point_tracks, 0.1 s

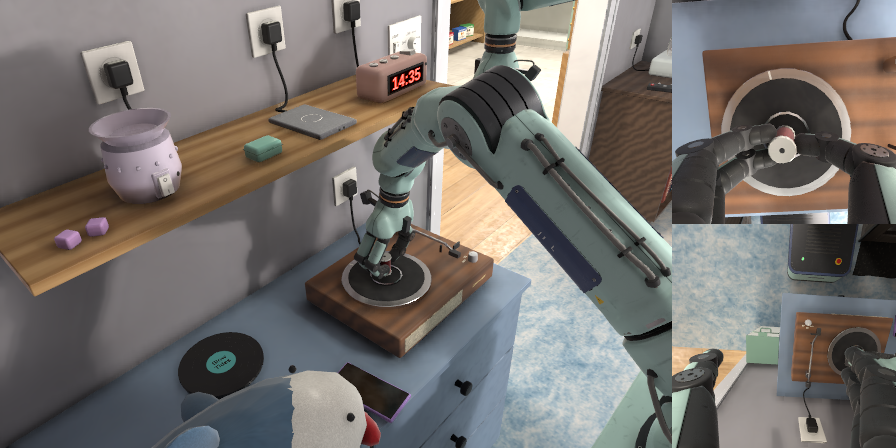R 337 -197 1131, 7 84 53, -70 42 -57, 152, tips 0 -92 177, 15 90 178, -15 90 178. L 107 90 1149, -4 78 62, 70 -42 58, 17, tips 0 22 158, 15 -17 160, -15 -17 160. Camera 802, -7 -84 -53
0: (495.8, 77.1, 1.067)
1: (510.7, 119.9, 1.181)
2: (468.4, 145.4, 1.082)
3: (0.000, -0.092, 0.177)
4: (0.015, 0.090, 0.178)
5: (-0.015, 0.090, 0.178)
10: (389.5, 221.0, 1.075)
11: (389.1, 260.1, 1.160)
12: (378.2, 267.8, 1.138)
13: (0.000, 0.022, 0.158)
14: (0.015, -0.017, 0.160)
15: (-0.015, -0.017, 0.160)

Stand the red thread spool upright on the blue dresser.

0: (495.8, 77.0, 1.067)
1: (510.8, 119.9, 1.181)
2: (468.4, 145.4, 1.082)
10: (381.9, 219.4, 1.052)
11: (379.9, 261.0, 1.133)
12: (373.3, 265.7, 1.120)
13: (0.000, 0.019, 0.157)
14: (0.015, -0.013, 0.158)
15: (-0.015, -0.013, 0.158)
